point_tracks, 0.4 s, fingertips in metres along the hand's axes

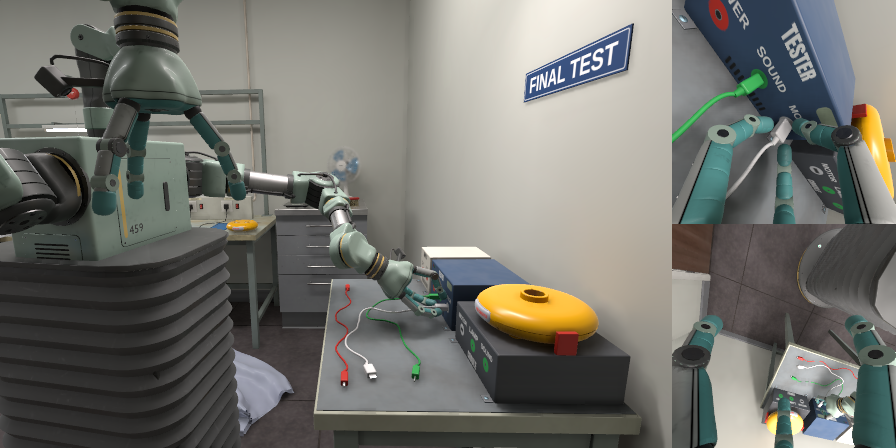R -196 -36 401, 1 98 18, 19 -18 97, 142, tips 0 -82 147, 71 41 147, -71 41 147. L 233 182 818, 86 51 7, 52 -84 -16, 29, tips 0 20 146, 20 -11 146, -22 -12 146. Base. Camera 386, -1 -98 -18
0: (151.4, 79.9, 0.379)
1: (104.3, 199.7, 0.323)
2: (201.8, 185.6, 0.479)
3 thumb: (0.000, -0.082, 0.147)
4 index: (0.071, 0.041, 0.147)
5 middle: (-0.071, 0.041, 0.147)
10: (391.7, 275.4, 0.809)
11: (441.3, 292.9, 0.814)
12: (429.5, 309.8, 0.821)
13 thumb: (0.000, 0.020, 0.146)
14 index: (0.020, -0.011, 0.146)
15 middle: (-0.022, -0.012, 0.146)
base: (0.000, 0.000, 0.000)

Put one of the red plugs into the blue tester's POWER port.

0: (151.3, 79.9, 0.379)
1: (104.3, 199.7, 0.323)
2: (201.8, 185.6, 0.479)
10: (390.9, 275.5, 0.810)
11: (439.9, 293.8, 0.815)
12: (429.1, 309.3, 0.822)
14 index: (0.018, -0.010, 0.146)
15 middle: (-0.018, -0.011, 0.147)
